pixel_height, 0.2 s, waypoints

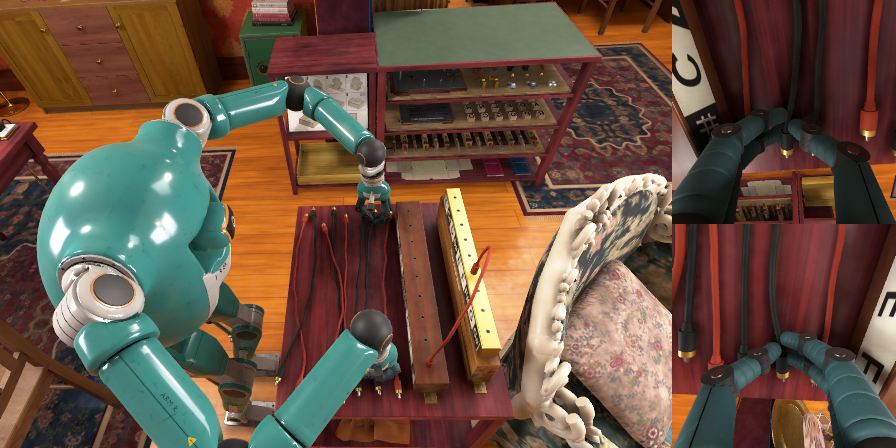R 34 868 312, 6 100 5, 98 -7 17, 2, tips 0 -12 145, 12 5 147, -12 10 146. L 60 868 761, 5 100 -4, -98 5 21, 2, tips 0 13 144, 12 -5 146, -12 -8 146. Base. Camera 888, -5 76 65, 100 6 0

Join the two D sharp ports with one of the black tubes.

R376366039519501500498t500521490i500483491m500484493 L374214038481498499498t500488494i500511495m500511495 B500500500
